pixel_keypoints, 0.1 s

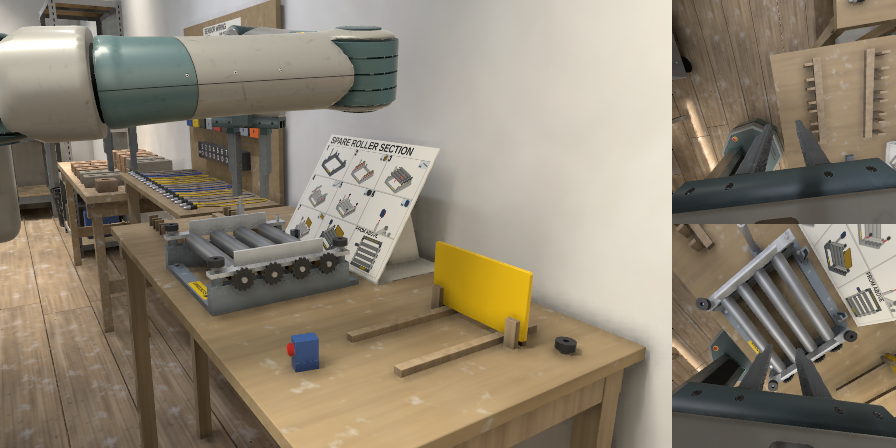R -162 -64 1009, -1 97 25, 98 7 -21, 43. L -535 -147 1328, 0 97 24, 85 -13 51, 43. Base. Camera 375, 1 -97 -24

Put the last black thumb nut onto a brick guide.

R445357467431453471462456463 L283339500300410500274413500 B500500500
